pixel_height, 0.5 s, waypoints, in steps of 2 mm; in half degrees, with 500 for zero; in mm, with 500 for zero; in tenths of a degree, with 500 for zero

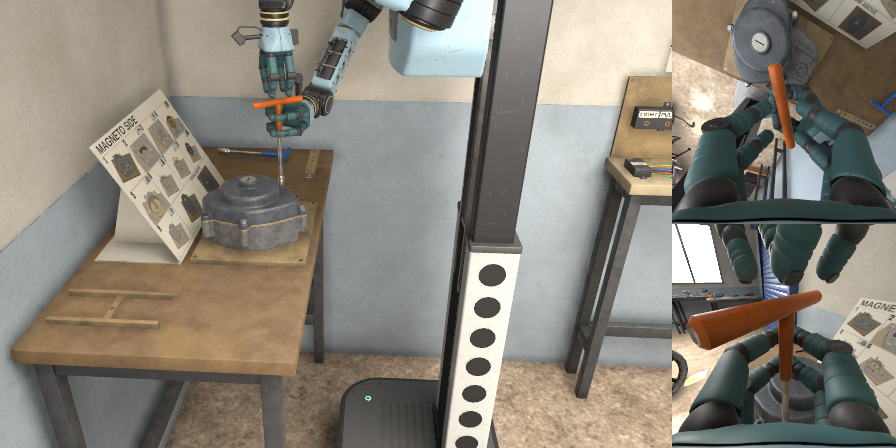R -130 429 1259, -38 -1 -92, -92 -1 38, 0, tips 19 -2 130, 19 8 130, -19 6 130, -19 -5 129. L -126 349 1273, 0 100 0, -36 0 93, 23, tips 19 20 131, 19 -20 131, -19 -20 131, -19 20 131. Base. Camera 1520, 0 47 88, 100 0 0

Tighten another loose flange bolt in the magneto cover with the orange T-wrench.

R276125546500500500501t500513492i500478487m500479488r500519488 L276092580500478501501t500500500i500500500m500499500r500500500 B500500500
